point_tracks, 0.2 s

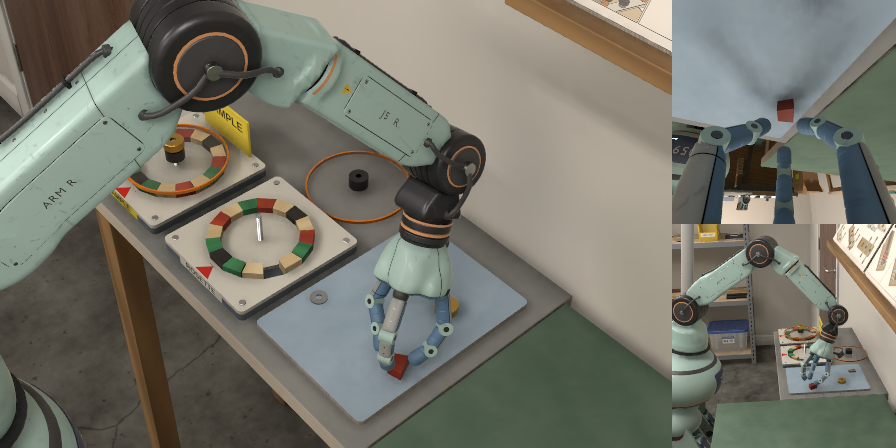R 73 155 1210, -19 93 33, 59 38 -72, 35, tips 0 -26 146, 22 13 147, -22 13 147. Base. Camera 1002, -1 -72 -69
0: (416.2, 260.3, 1.171)
1: (380.6, 339.9, 1.229)
2: (408.9, 360.9, 1.190)
3: (0.000, -0.026, 0.146)
4: (0.022, 0.013, 0.147)
5: (-0.022, 0.013, 0.147)
base: (0.000, 0.000, 0.000)

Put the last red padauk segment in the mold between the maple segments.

0: (416.5, 261.1, 1.171)
1: (381.4, 341.1, 1.229)
2: (409.8, 361.8, 1.190)
3: (0.000, -0.025, 0.147)
5: (-0.022, 0.012, 0.147)
